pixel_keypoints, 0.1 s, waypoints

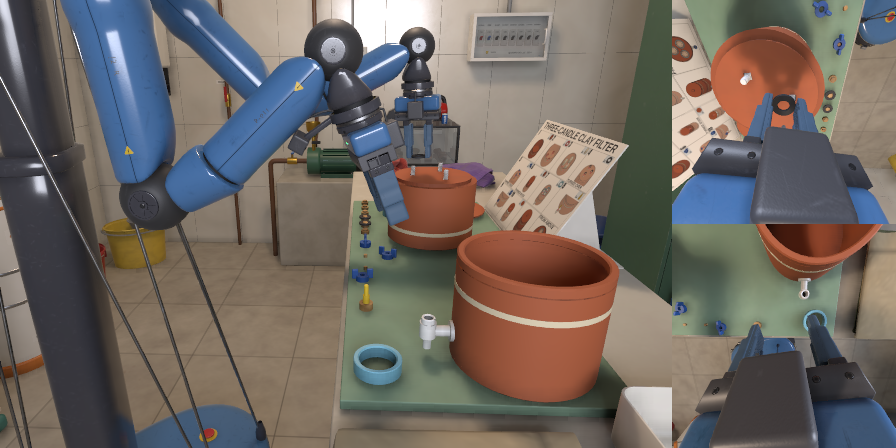R 77 -24 656, 36 88 32, 13 29 -95, 62. L 187 -163 1040, 8 94 33, -95 -3 32, 31. Base. Camera 1223, -1 -94 -33

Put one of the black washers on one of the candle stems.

R524355500 L598310486586392486605394488 B500500500
